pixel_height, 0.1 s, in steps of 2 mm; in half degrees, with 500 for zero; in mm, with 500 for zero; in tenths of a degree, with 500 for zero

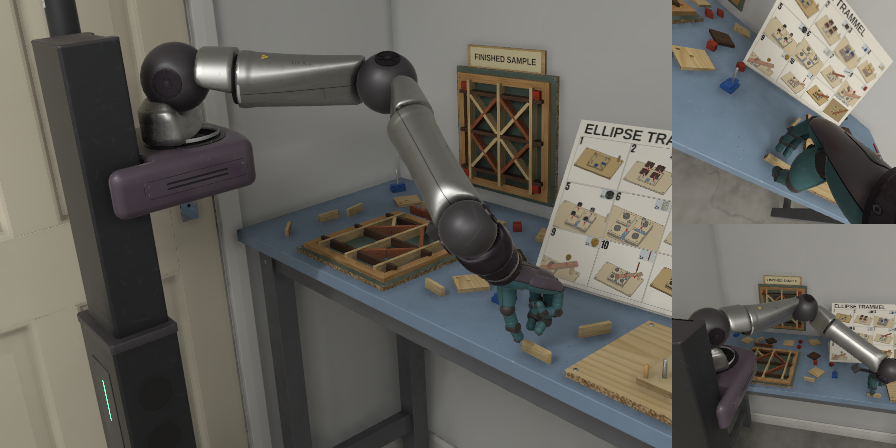R 239 582 1049, 5 100 3, 84 -6 54, 20, tips 14 30 124, 24 65 126, 7 64 125, -10 40 66, -21 39 60. Base. Camera 1508, -3 35 94, 100 8 0

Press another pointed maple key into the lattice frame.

R527329462500501500499t500500500i500500500m500500500r500500499l500500500
